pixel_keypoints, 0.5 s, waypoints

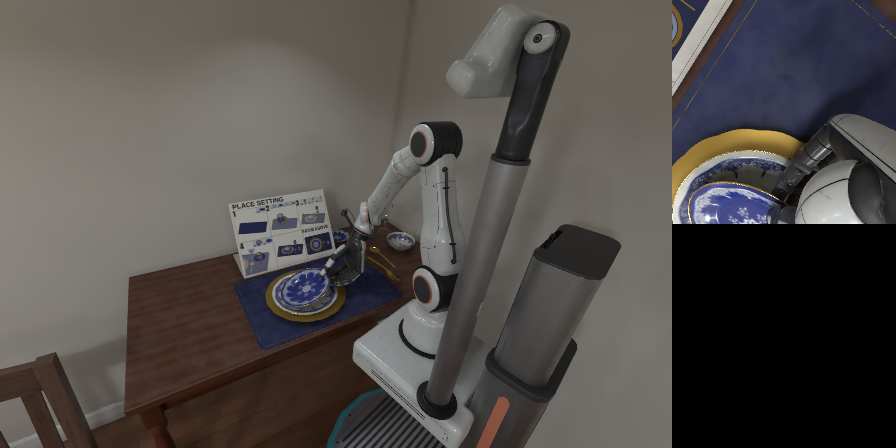R -44 194 1154, -80 57 -20, 35 71 62, 0, tips 21 57 176, 28 76 177, 5 75 177, -17 70 171, -39 75 155. Base. Camera 770, 4 -89 -46

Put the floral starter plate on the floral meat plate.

R512547499486574500488578500t503529488i500484493m501493496r500499500
